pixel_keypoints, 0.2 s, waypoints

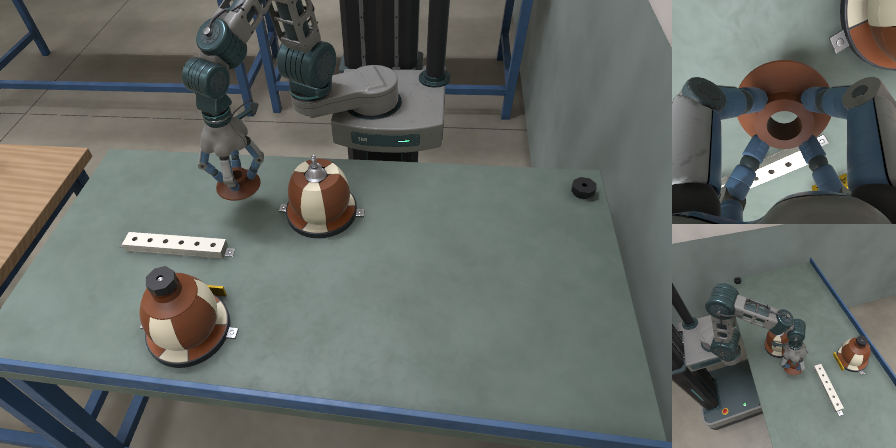R -238 -117 1227, 8 67 74, 7 74 -67, 50, tips 0 -34 157, 35 0 157, 0 35 157, -34 0 157. Base. Camera 1785, -9 -66 -74

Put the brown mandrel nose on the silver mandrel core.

R397339465410392464409415472t500516494i477500491m500476490r522500491 B500500500
